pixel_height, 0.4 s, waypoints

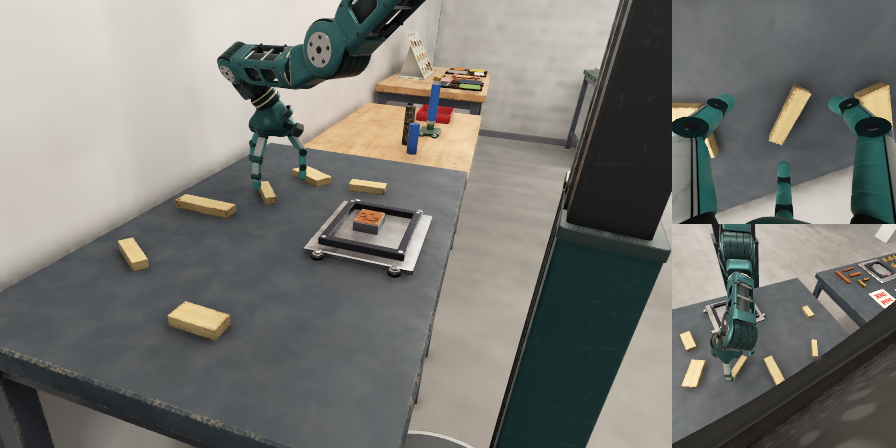R -130 352 981, -4 100 0, -98 -4 -21, 120, tips 0 -71 155, 58 33 155, -58 33 155. Camera 411, 2 44 90, 100 -5 0

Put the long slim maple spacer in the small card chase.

R280172053499488495518t500494498i510505497m490505497
